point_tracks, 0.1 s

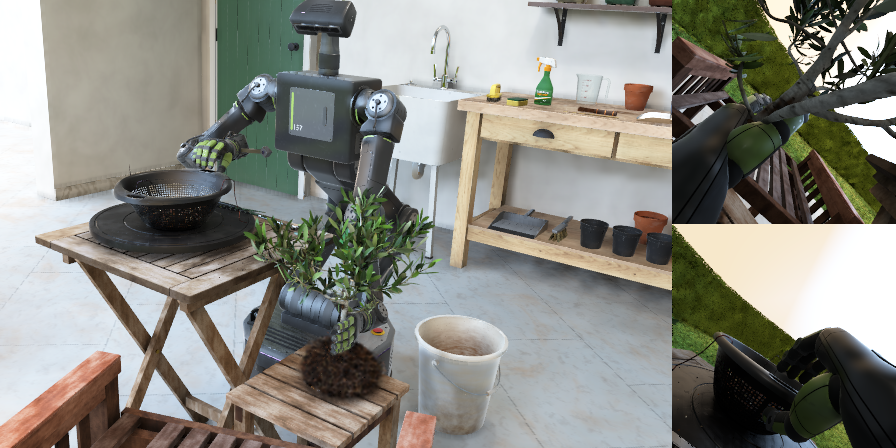R -324 -135 1733, -21 78 -59, -8 -61 -79, 42, tips 15 19 124, 21 75 125, 4 76 125, -12 76 122, -28 78 110. L -48 219 1466, -92 0 -40, -40 -9 91, 47, tips 78 -78 89, 26 -136 104, 4 -144 111, -16 -134 107, -35 -110 98. Camera 1268, 6 -95 -31
0: (225.1, 138.6, 1.804)
1: (213.4, 179.0, 1.758)
2: (208.0, 163.0, 1.709)
3: (0.015, 0.019, 0.124)
4: (0.021, 0.075, 0.125)
5: (0.004, 0.076, 0.125)
6: (-0.012, 0.076, 0.122)
7: (-0.028, 0.078, 0.110)
10: (362.3, 319.1, 1.514)
11: (307.8, 318.8, 1.497)
12: (319.1, 325.7, 1.435)
13: (0.078, -0.078, 0.089)
14: (0.026, -0.136, 0.104)
15: (0.004, -0.144, 0.111)
16: (-0.016, -0.134, 0.107)
17: (-0.035, -0.110, 0.098)

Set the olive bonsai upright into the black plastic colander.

0: (225.6, 138.6, 1.803)
1: (213.9, 178.9, 1.757)
2: (208.6, 162.9, 1.708)
3: (0.015, 0.018, 0.124)
10: (363.5, 318.9, 1.512)
11: (310.6, 319.4, 1.486)
12: (318.4, 324.3, 1.443)
13: (0.059, -0.102, 0.074)
14: (0.026, -0.140, 0.101)
15: (0.004, -0.149, 0.106)
16: (-0.018, -0.144, 0.099)
17: (-0.039, -0.120, 0.088)
